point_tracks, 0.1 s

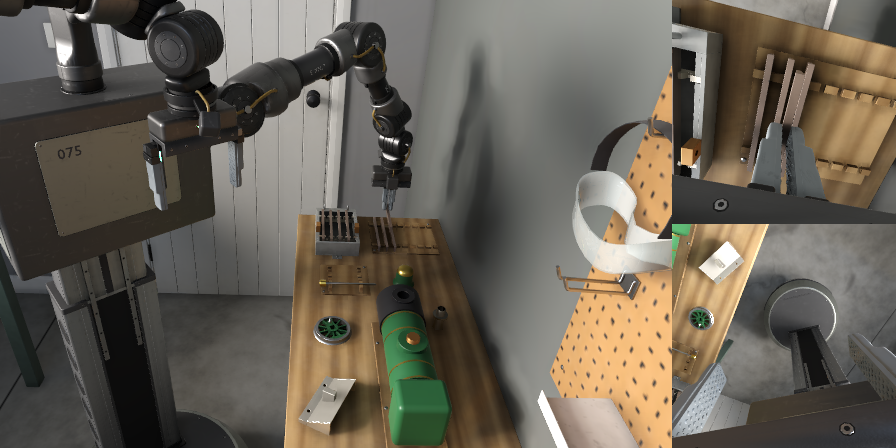R -200 -52 774, -6 84 54, -76 31 -57, 110. L 153 -55 1562, -5 84 54, 100 3 5, 6. Base. Camera 875, 6 -84 -53
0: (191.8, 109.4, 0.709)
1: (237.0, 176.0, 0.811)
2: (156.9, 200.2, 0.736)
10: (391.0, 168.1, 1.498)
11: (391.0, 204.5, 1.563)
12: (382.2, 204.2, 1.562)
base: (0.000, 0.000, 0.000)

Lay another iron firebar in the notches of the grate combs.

0: (192.3, 109.2, 0.710)
1: (237.5, 175.8, 0.811)
2: (157.4, 200.0, 0.737)
10: (372.0, 167.2, 1.494)
11: (371.7, 204.0, 1.557)
12: (364.8, 203.8, 1.556)
base: (0.000, 0.000, -0.001)
